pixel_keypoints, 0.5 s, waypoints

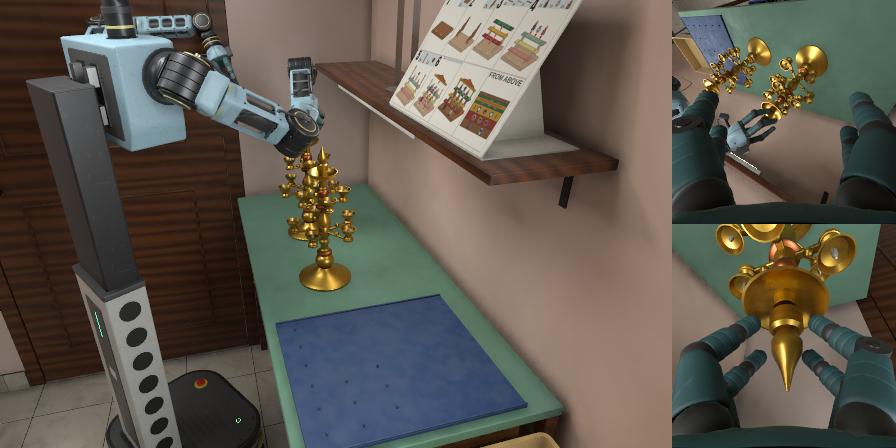R -92 -308 1526, 4 61 79, -100 -3 7, 41, tips 19 -28 131, 19 29 131, -19 26 130, -19 -26 130. L -347 -456 1560, 42 91 -2, -7 5 100, 112, tips 19 66 131, 19 -66 131, -19 -66 131, -19 66 131. Base. Camera 782, -1 -89 -45

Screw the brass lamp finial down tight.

R468304525477358507461359501t500500500i500498500m500502500r500498500 L380244500 B500500500
